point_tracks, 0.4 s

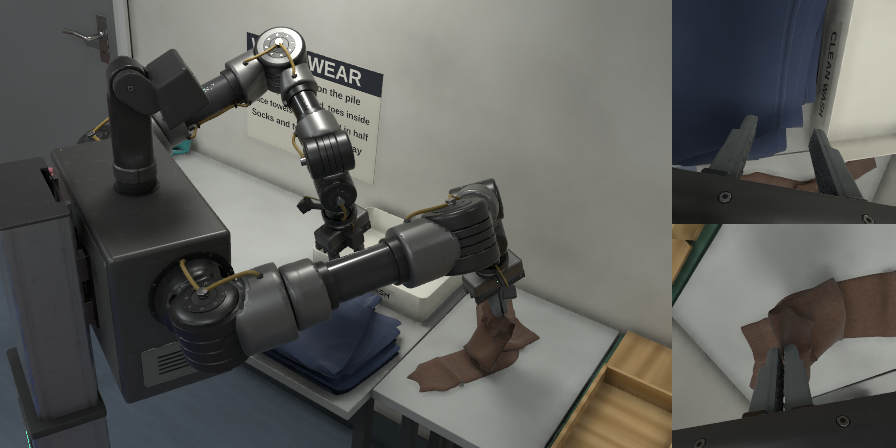R 326 169 1558, 26 72 64, -85 48 -19, 4. L 26 81 1616, 14 73 68, 71 -55 44, 51. Base. Camera 1847, 5 -84 -54
0: (490.5, 266.7, 1.481)
1: (503.4, 304.8, 1.560)
2: (493.7, 310.8, 1.556)
10: (340.0, 220.1, 1.535)
11: (359.5, 252.7, 1.632)
12: (335.6, 272.2, 1.600)
base: (0.000, 0.000, 0.000)

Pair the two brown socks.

0: (473.4, 287.3, 1.490)
1: (488.3, 323.4, 1.570)
2: (477.6, 330.2, 1.565)
